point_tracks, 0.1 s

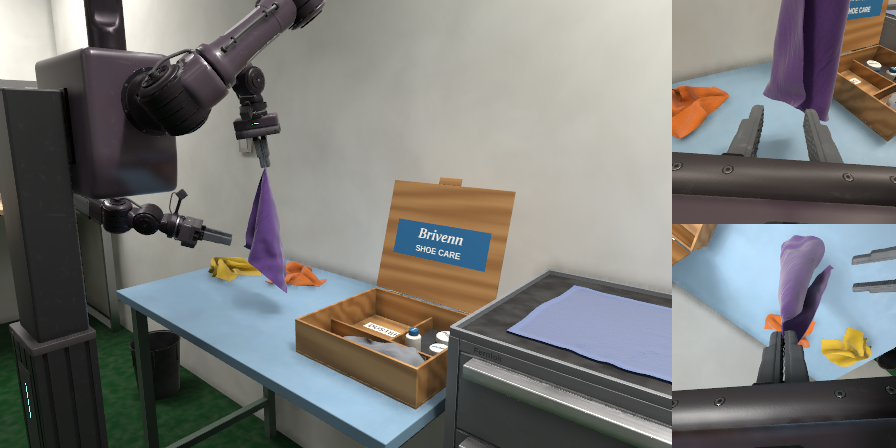R -187 -162 1258, 15 92 37, -99 15 2, 2. L -297 40 1301, 94 25 25, 20 20 -96, 39. Base. Camera 523, 0 -98 -21
0: (254.4, 115.8, 1.214)
1: (268.1, 160.7, 1.258)
2: (259.9, 162.0, 1.258)
10: (181.3, 226.7, 1.272)
11: (225.8, 240.4, 1.273)
12: (226.3, 235.4, 1.330)
base: (0.000, 0.000, 0.000)

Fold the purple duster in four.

0: (254.4, 115.9, 1.214)
1: (267.8, 160.8, 1.258)
2: (260.3, 162.0, 1.258)
